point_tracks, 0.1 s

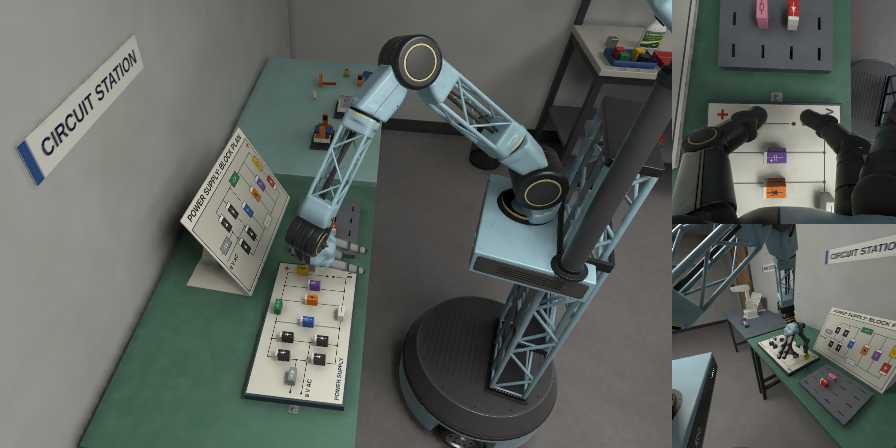R -46 99 1394, 8 25 96, 99 9 -11, 41, tips 0 -33 175, 30 124 157, 0 31 178, -30 125 156. Camera 1127, 2 -72 -70
0: (314.3, 248.0, 1.278)
1: (309.3, 255.2, 1.397)
2: (329.4, 257.3, 1.391)
3: (0.000, -0.033, 0.175)
4: (0.030, 0.124, 0.157)
5: (0.000, 0.031, 0.178)
6: (-0.030, 0.125, 0.156)

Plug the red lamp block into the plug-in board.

0: (318.2, 235.1, 1.314)
1: (313.5, 243.0, 1.434)
2: (333.3, 245.0, 1.426)
4: (0.030, 0.126, 0.157)
